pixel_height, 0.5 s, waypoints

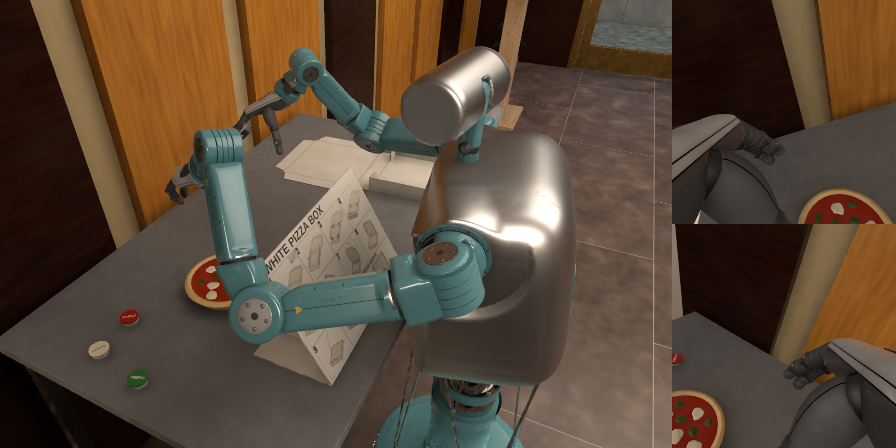R -199 568 1097, -11 92 -38, -94 3 34, 96, tips 15 -12 123, 22 105 124, 4 106 126. L -274 567 871, 13 91 39, 96 -3 -26, 96, tips 16 12 123, 21 -105 125, 4 -106 125. Base. Camera 885, -1 59 81, 100 2 0

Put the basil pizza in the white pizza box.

R257146317500500500500t500501500i500500501m500500500 L207198318500500500500t500500500i500499499m500500500 B537555510
